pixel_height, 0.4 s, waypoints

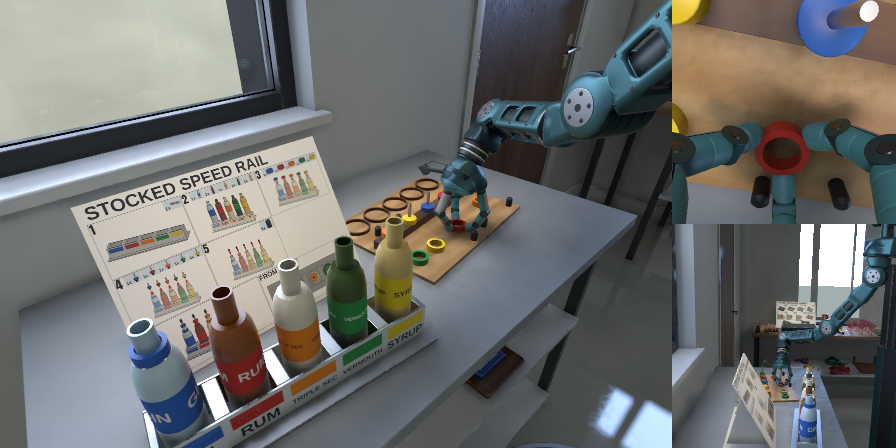R 257 472 750, 0 100 0, 90 0 44, 32, tips 0 -26 151, 20 12 151, -21 12 151. Base. Camera 503, -3 52 85, 100 6 0

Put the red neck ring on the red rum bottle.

R451207089500512500485t500513495i483490492m517490492 B500500500
